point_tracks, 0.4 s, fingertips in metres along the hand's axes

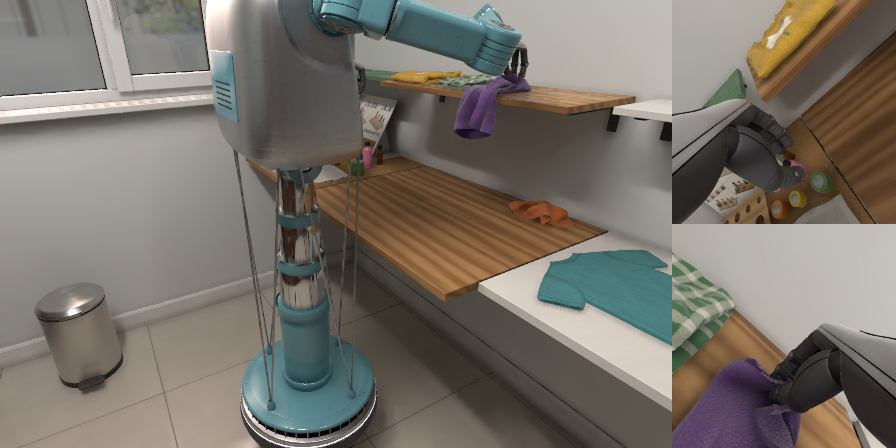R 522 -427 1232, 32 78 54, 81 -52 27, 2, tips 10 30 124, 21 46 124, 4 50 127. L 67 -490 1553, 2 91 41, -87 22 -45, 29, tips 15 -25 124, 21 -69 125, 4 -69 125. Base. Camera 1328, -2 -91 -41
0: (509.9, 35.0, 1.166)
1: (511.1, 78.5, 1.228)
2: (516.4, 75.3, 1.235)
3 thumb: (0.010, 0.030, 0.124)
4 index: (0.021, 0.046, 0.124)
5 middle: (0.004, 0.050, 0.127)
10: (352.9, 54.9, 1.503)
11: (347.4, 90.5, 1.542)
12: (358.7, 89.3, 1.564)
13 thumb: (0.015, -0.025, 0.124)
14 index: (0.021, -0.069, 0.125)
15 middle: (0.004, -0.069, 0.125)
base: (0.000, 0.000, 0.000)

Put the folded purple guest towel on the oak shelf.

0: (509.9, 35.0, 1.166)
1: (511.4, 78.4, 1.229)
2: (516.2, 75.4, 1.234)
3 thumb: (0.020, 0.071, 0.105)
4 index: (0.017, 0.022, 0.111)
5 middle: (0.005, 0.033, 0.117)
13 thumb: (0.015, -0.024, 0.124)
